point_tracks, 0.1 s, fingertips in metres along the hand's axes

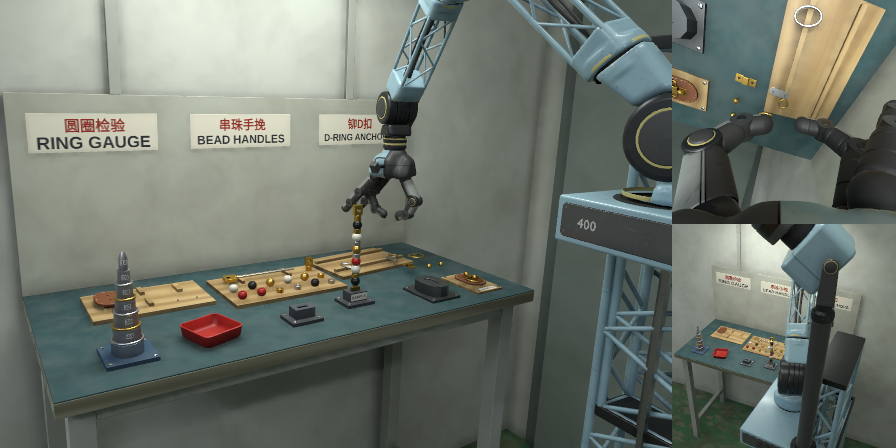R 142 -17 1493, -3 98 21, -78 -16 61, 26, tips 0 -26 158, 30 125 157, 0 24 160, -30 123 159. Base. Camera 1257, 3 -97 -22
0: (392.5, 170.2, 1.468)
1: (397.5, 217.8, 1.479)
2: (382.7, 215.1, 1.507)
3 thumb: (0.000, -0.026, 0.158)
4 index: (0.030, 0.125, 0.157)
5 middle: (0.000, 0.024, 0.160)
6 ring: (-0.030, 0.123, 0.159)
base: (0.000, 0.000, 0.000)

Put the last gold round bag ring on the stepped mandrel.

0: (394.9, 186.3, 1.489)
1: (399.8, 233.1, 1.501)
2: (385.5, 230.2, 1.530)
3 thumb: (0.000, -0.025, 0.158)
5 middle: (0.000, 0.023, 0.160)
6 ring: (-0.030, 0.126, 0.156)
